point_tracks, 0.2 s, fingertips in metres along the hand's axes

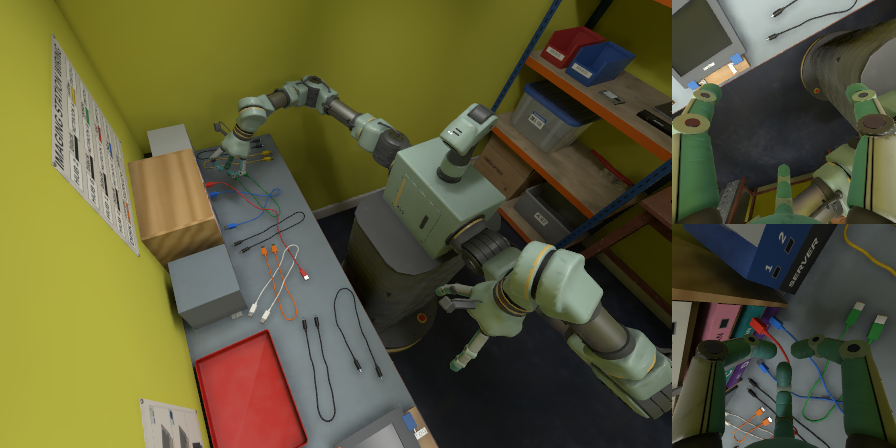R -380 -181 1051, -54 67 52, 71 2 71, 19, tips 0 -17 133, 15 8 133, -15 9 133. L 262 202 605, -9 56 82, -49 -74 46, 142, tips 0 82 147, 71 -41 147, -71 -41 147. Base. Camera 1714, 9 -56 -82
0: (237.1, 142.1, 0.989)
1: (218.6, 169.4, 1.037)
2: (229.5, 171.0, 1.065)
3 thumb: (0.000, -0.017, 0.133)
4 index: (0.015, 0.008, 0.133)
5 middle: (-0.015, 0.009, 0.133)
10: (499.8, 304.3, 0.506)
11: (440.8, 290.8, 0.642)
12: (497.8, 364.3, 0.568)
13 thumb: (0.000, 0.082, 0.147)
14 index: (0.071, -0.041, 0.147)
15 middle: (-0.071, -0.041, 0.147)
base: (0.000, 0.000, 0.000)

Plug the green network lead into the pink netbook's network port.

0: (234.7, 140.6, 0.985)
1: (221.2, 168.8, 1.048)
2: (231.9, 167.9, 1.075)
5 middle: (-0.015, 0.008, 0.132)
10: (499.7, 304.3, 0.506)
11: (440.8, 290.8, 0.642)
12: (497.8, 364.3, 0.568)
